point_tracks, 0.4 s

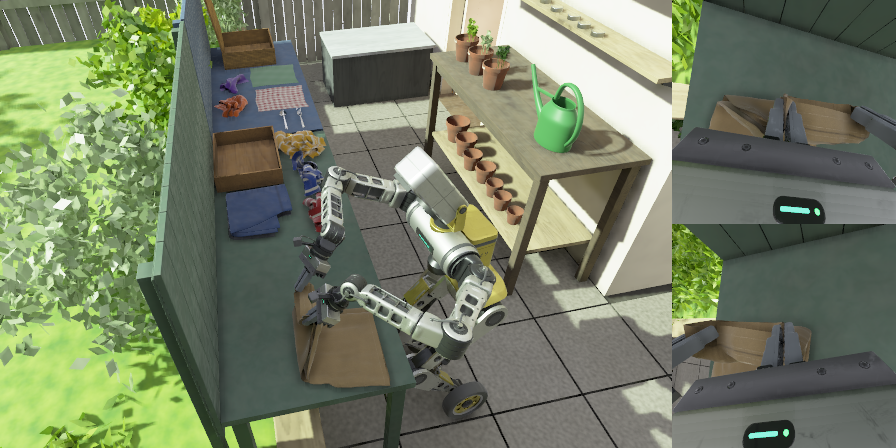R -117 199 1520, -51 84 20, -43 -45 78, 5. L -86 284 1421, -65 53 55, -7 -76 65, 5. Base. Camera 2112, -3 -75 -66
0: (317.4, 254.5, 1.496)
1: (299.7, 287.8, 1.510)
2: (296.8, 283.5, 1.529)
10: (332.0, 300.9, 1.355)
11: (305.8, 315.1, 1.429)
12: (306.1, 322.5, 1.413)
base: (0.000, 0.000, 0.000)

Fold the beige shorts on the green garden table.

0: (317.5, 254.4, 1.496)
1: (299.5, 287.3, 1.512)
2: (297.2, 283.8, 1.527)
10: (332.0, 301.0, 1.354)
11: (305.9, 316.0, 1.426)
12: (306.1, 322.0, 1.413)
base: (-0.099, -0.002, 0.025)
